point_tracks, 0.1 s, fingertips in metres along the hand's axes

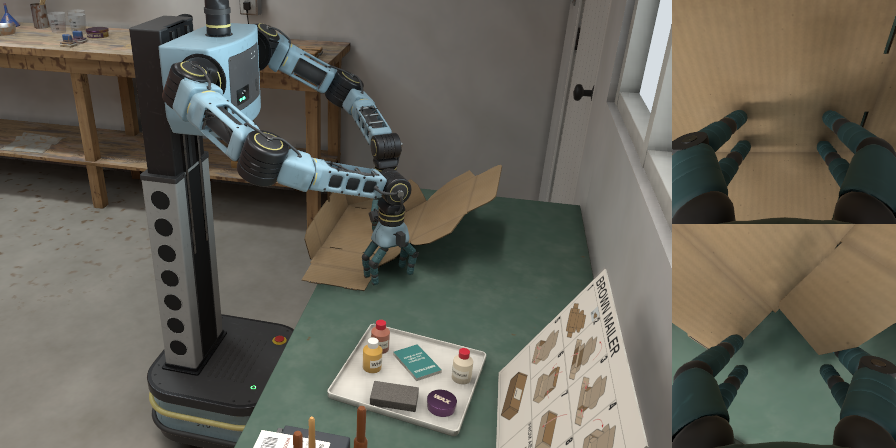R 127 113 1594, 0 89 46, 89 -21 42, 82, tips 19 -49 131, 19 49 131, -19 48 131, -19 -49 131. L 138 -9 1859, 3 89 45, 29 -44 85, 75, tips 19 46 131, 19 -45 130, -19 -45 131, -19 45 131. Base. Camera 1619, 1 -89 -46
0: (390.0, 225.6, 1.540)
1: (369.6, 275.2, 1.573)
2: (405.8, 265.0, 1.615)
3 thumb: (0.019, -0.049, 0.131)
4 index: (0.019, 0.049, 0.131)
5 middle: (-0.019, 0.048, 0.131)
6 ring: (-0.019, -0.049, 0.131)
10: (384.5, 180.3, 1.805)
11: (388.1, 212.7, 1.899)
12: (380.3, 227.4, 1.819)
13 thumb: (0.019, 0.046, 0.131)
14 index: (0.019, -0.045, 0.130)
15 middle: (-0.019, -0.045, 0.131)
16 ring: (-0.019, 0.045, 0.131)
base: (0.000, 0.000, 0.000)

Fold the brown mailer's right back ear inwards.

0: (376.2, 218.0, 1.536)
1: (355.8, 267.8, 1.569)
2: (392.2, 257.9, 1.612)
5 middle: (-0.019, 0.049, 0.131)
10: (383.6, 183.3, 1.810)
11: (387.6, 215.6, 1.903)
12: (379.9, 230.1, 1.824)
13 thumb: (0.018, 0.044, 0.131)
14 index: (0.019, -0.045, 0.131)
16 ring: (-0.019, 0.046, 0.132)
